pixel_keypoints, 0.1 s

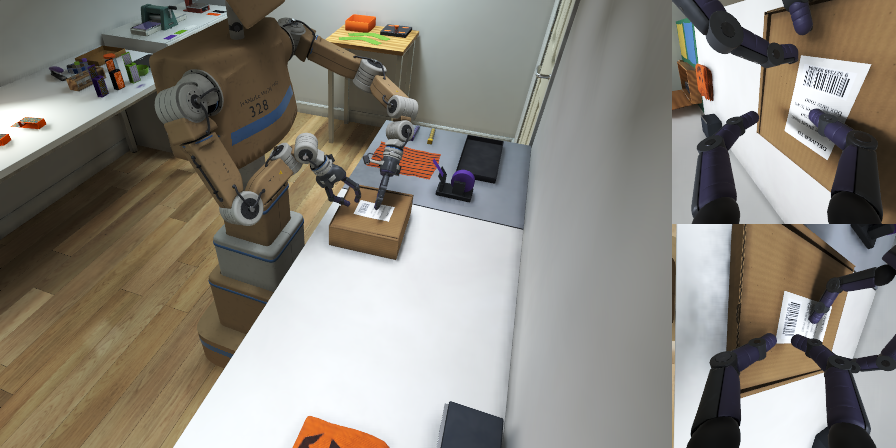R 48 -73 1373, 56 59 58, 83 -32 -46, 16, tips 0 -17 146, 0 16 147. L 129 -61 1358, -29 96 -2, 4 3 100, 59, tips 0 37 146, 0 -38 147. Base. Camera 947, 0 -76 -64

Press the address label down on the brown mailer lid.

R490430495506472496518463494t500499500i500500500 L552415502540472505541469498t500509501i500500500 B500500500
